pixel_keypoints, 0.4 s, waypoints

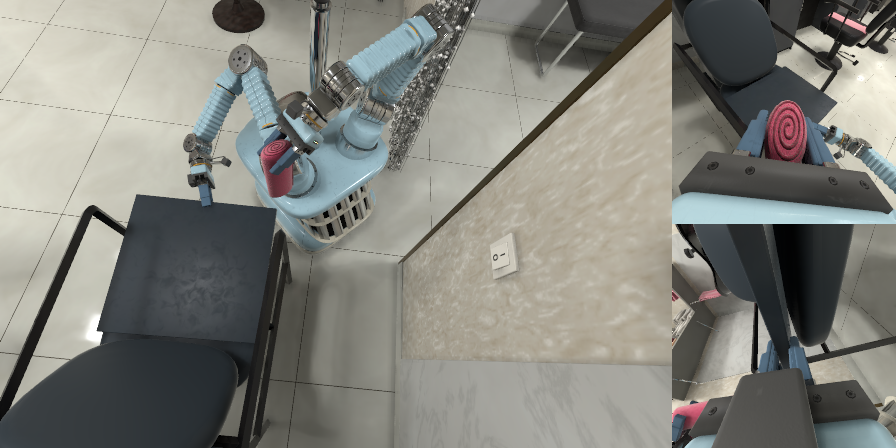R -421 -64 1033, 26 93 -27, -9 30 95, 18. L -148 -144 715, -72 63 29, -57 -78 26, 45. Camera 1461, 10 -39 -92

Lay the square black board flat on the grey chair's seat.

R370431542372470523377483546 L431387513391428510402455513
